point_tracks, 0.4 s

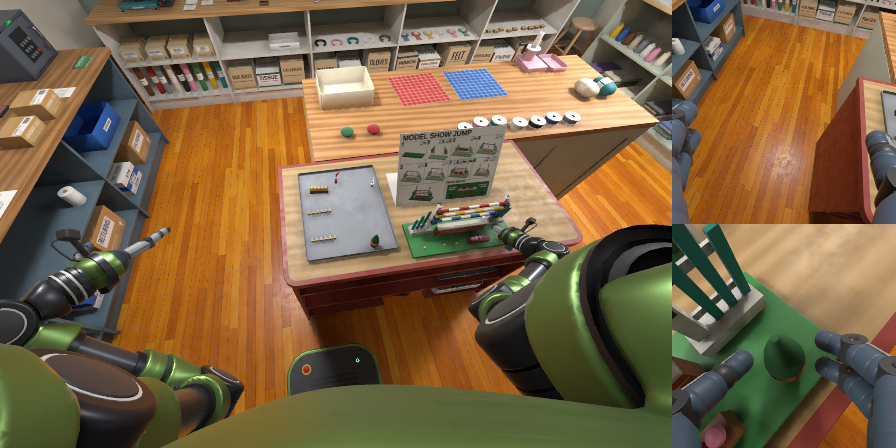R 653 36 973, 35 -11 93, 83 50 -25, 48, tips 0 -33 145, 12 32 147, -12 32 147. L -455 39 554, -27 -37 89, 95 -28 17, 126, tips 0 75 145, 12 -74 147, -12 -74 147. Base. Camera 904, 0 -51 -86
0: (514.8, 237.7, 0.861)
1: (496.5, 228.0, 0.981)
2: (514.3, 237.0, 0.964)
3: (0.000, -0.033, 0.145)
4: (0.012, 0.032, 0.147)
5: (-0.012, 0.032, 0.147)
10: (94.9, 270.0, 0.447)
11: (162.0, 231.2, 0.567)
12: (89.6, 250.8, 0.542)
13: (0.000, 0.075, 0.145)
14: (0.012, -0.074, 0.147)
15: (-0.012, -0.074, 0.147)
base: (0.000, 0.000, 0.000)

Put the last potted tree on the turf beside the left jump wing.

0: (524.0, 230.7, 0.819)
1: (503.7, 221.4, 0.939)
2: (522.4, 230.7, 0.922)
3: (0.000, -0.034, 0.145)
10: (94.7, 270.0, 0.448)
11: (161.9, 231.2, 0.567)
12: (89.5, 250.8, 0.542)
